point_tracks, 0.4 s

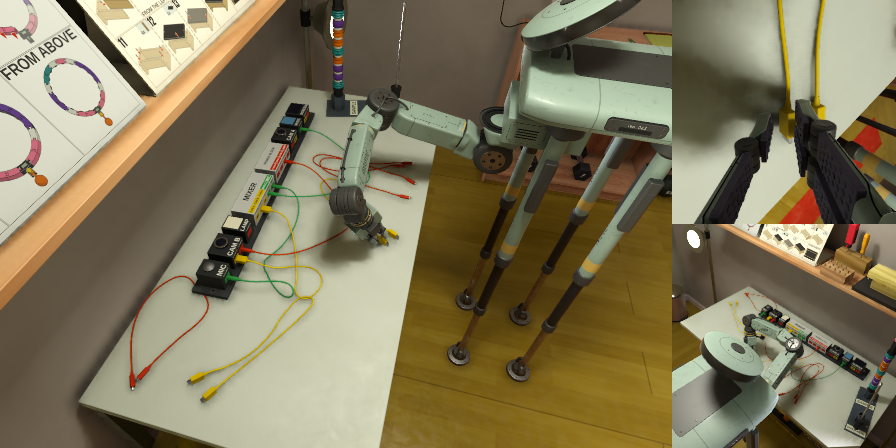R 119 35 1254, 38 37 85, 67 -74 2, 20. Base. Camera 984, -1 -68 -73
0: (362.5, 219.5, 1.152)
1: (371.1, 239.9, 1.254)
2: (380.3, 229.7, 1.255)
base: (0.000, 0.000, 0.000)

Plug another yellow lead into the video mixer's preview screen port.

0: (364.2, 220.2, 1.163)
1: (372.6, 240.4, 1.265)
2: (381.8, 230.3, 1.266)
